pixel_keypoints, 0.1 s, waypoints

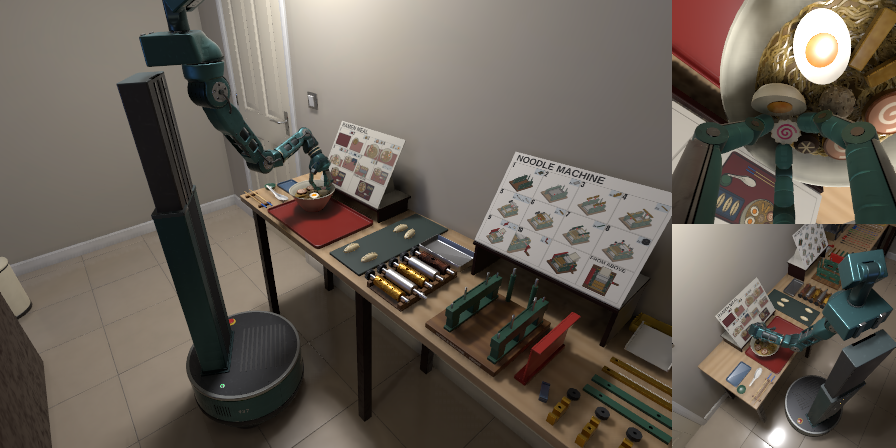R -54 -170 1764, 16 83 53, -72 -26 64, 29, tips 0 -21 153, 21 12 152, -20 11 152. Base. Camera 836, -5 -86 -50

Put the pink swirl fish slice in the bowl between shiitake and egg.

R482409501492448499483444504t500499500i501501500m499501500 B500500500
